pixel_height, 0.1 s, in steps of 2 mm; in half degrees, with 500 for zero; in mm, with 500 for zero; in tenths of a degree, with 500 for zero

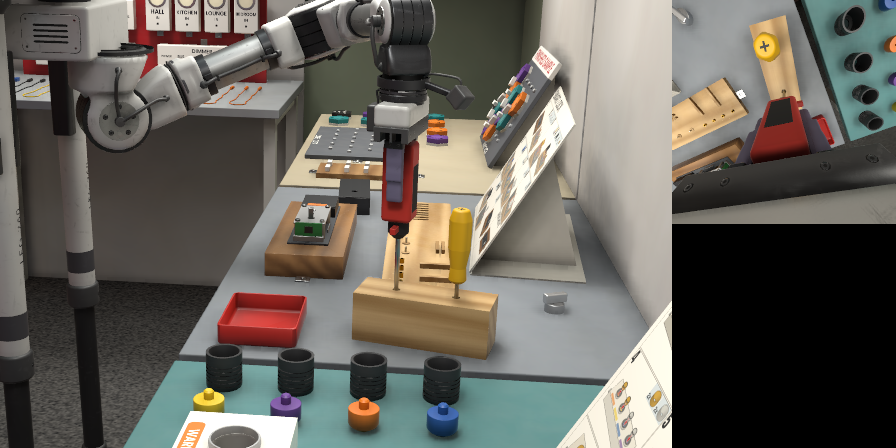R 94 329 1292, 1 100 0, -32 1 -95, 42. Base. Camera 1405, 1 28 96, 100 -2 0

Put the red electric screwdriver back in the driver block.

R398207524500500500490 B500500500
